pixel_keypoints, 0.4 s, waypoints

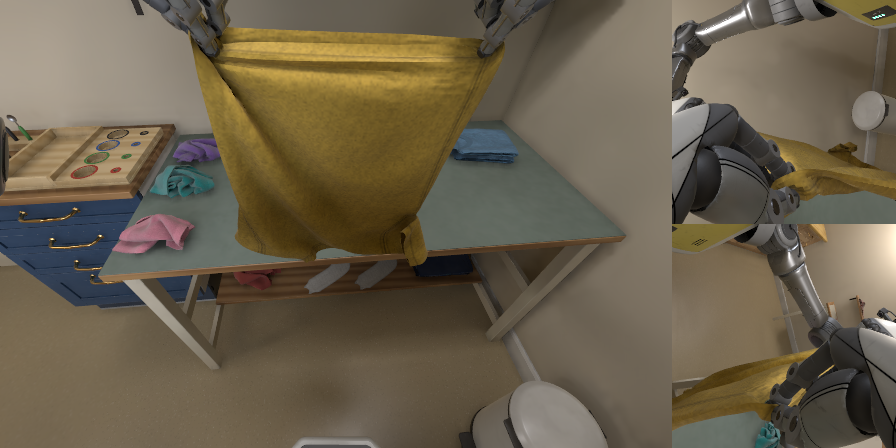R 158 -189 271, -26 24 94, -88 34 -33, 0, tips 20 60 129, 28 66 138, 6 46 130, -11 51 131. L -132 -188 271, 26 24 94, -87 -35 34, 0, tips 19 -53 131, 26 -63 137, 6 -58 135, -12 -52 131. Base. Head 0 46. Camera 1347, 0 -69 -72

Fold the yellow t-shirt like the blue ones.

R825069516667206509653210509t502521487i492469487m500500499r500500500 L217070516357210509372213509t503474484i495529487m500510495r500500500 B500500500
